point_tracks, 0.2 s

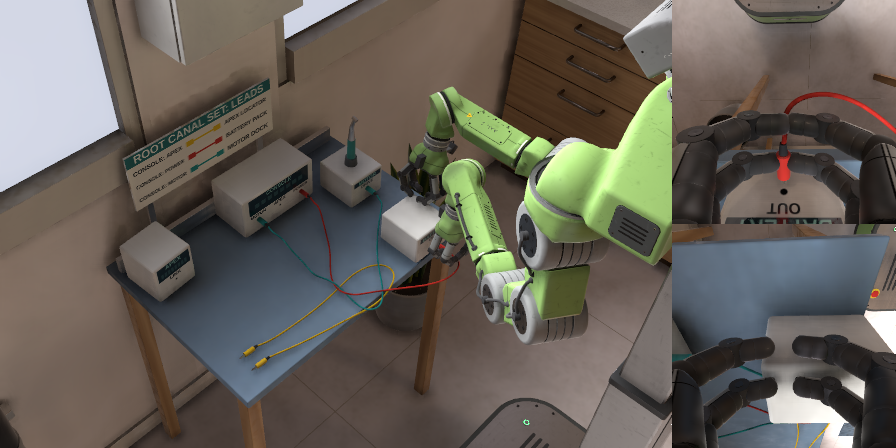R 202 -65 1944, -20 80 57, 70 53 -49, 12, tips 18 -14 131, 18 14 131, -18 14 130, -18 -13 130. L 271 76 1870, 0 69 73, -74 49 -47, 0, tips 18 7 130, 18 -3 128, -18 -10 131, -18 10 131. Base. Camera 1445, 0 -69 -73
0: (430.5, 155.3, 1.875)
1: (412.4, 193.3, 1.952)
2: (422.2, 200.0, 1.936)
3: (0.018, -0.014, 0.131)
4: (0.018, 0.014, 0.131)
5: (-0.018, 0.014, 0.130)
6: (-0.018, -0.013, 0.130)
10: (455.9, 220.1, 1.783)
11: (447.2, 257.4, 1.865)
12: (452.9, 253.1, 1.875)
13: (0.018, 0.007, 0.130)
14: (0.018, -0.003, 0.128)
15: (-0.018, -0.010, 0.131)
16: (-0.018, 0.010, 0.131)
base: (0.000, 0.000, 0.000)

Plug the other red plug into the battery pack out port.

0: (430.0, 158.3, 1.882)
1: (412.5, 196.0, 1.959)
2: (422.3, 202.7, 1.943)
5: (-0.018, 0.012, 0.134)
6: (-0.018, -0.018, 0.134)
10: (455.1, 220.1, 1.785)
11: (446.5, 257.4, 1.867)
12: (452.2, 253.1, 1.877)
13: (0.018, -0.008, 0.118)
14: (0.018, 0.017, 0.113)
15: (-0.018, 0.018, 0.110)
16: (-0.018, -0.019, 0.110)
